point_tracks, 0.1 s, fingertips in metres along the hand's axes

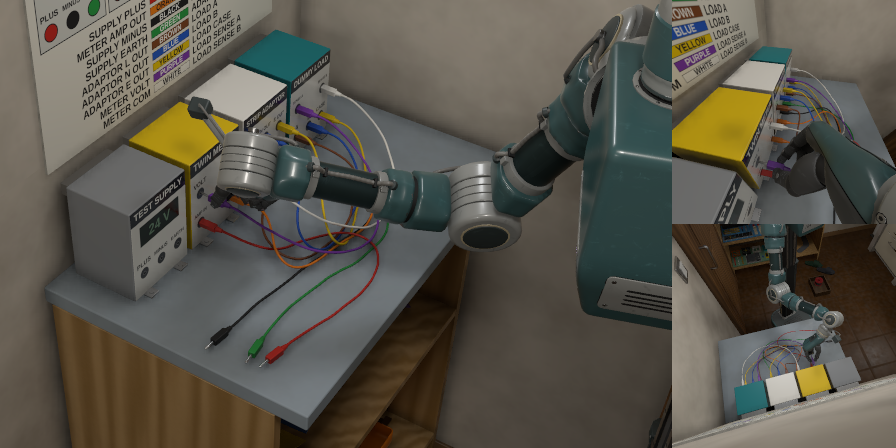R -162 -37 1603, -53 47 71, 58 -40 71, 0, tips 16 36 124, 17 57 126, 7 45 63, -10 43 56, -22 42 51. Base. Camera 1104, 6 -77 -63
0: (263.0, 154.7, 1.518)
1: (218.1, 199.9, 1.595)
2: (227.3, 194.6, 1.610)
3 thumb: (0.016, 0.036, 0.124)
4 index: (0.017, 0.057, 0.126)
5 middle: (0.007, 0.045, 0.063)
6 ring: (-0.010, 0.043, 0.056)
7 little: (-0.022, 0.042, 0.051)
base: (0.000, 0.000, 0.000)

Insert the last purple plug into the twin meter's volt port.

0: (259.3, 152.9, 1.520)
1: (214.7, 198.1, 1.598)
2: (223.8, 192.8, 1.612)
3 thumb: (0.017, 0.044, 0.122)
4 index: (0.018, 0.047, 0.122)
6 ring: (-0.010, 0.044, 0.056)
7 little: (-0.021, 0.041, 0.051)
base: (0.000, 0.000, 0.001)
